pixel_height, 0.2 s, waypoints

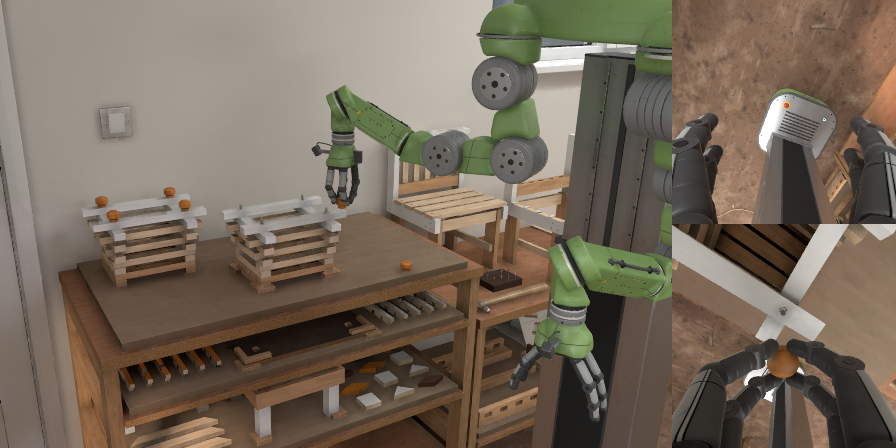R 21 522 1713, 0 100 0, 45 0 89, 6, tips 19 -12 145, 18 10 146, -18 9 145, -18 -10 146. L 401 681 1047, 0 100 0, -77 0 64, 126, tips 18 74 147, 18 -74 147, -18 -74 147, -18 74 147. Base. Camera 770, 0 33 95, 100 -1 0

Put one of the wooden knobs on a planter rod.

R335197248500500500494t499507497i501487495m501492497r501511495 L556392089 B500500500
